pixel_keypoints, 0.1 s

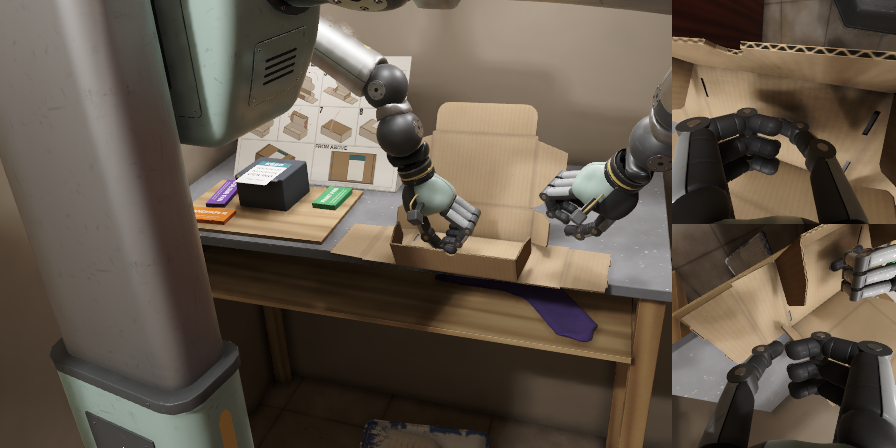R 376 -1 1044, -20 45 87, -72 -67 18, 3, tips 0 -10 149, 23 11 109, 0 11 108, -23 11 108. L 204 44 1156, 42 83 36, -82 18 55, 0, tips 0 -1 144, 23 -11 108, 0 -12 108, -23 -11 108. Base. Camera 594, -9 -89 -45

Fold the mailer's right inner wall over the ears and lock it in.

R778466477744526481736513482t500509496i500500500m500501500r500500500 L587459506600546512621541503t500528509i500500500m500500500r500500500 B500500500
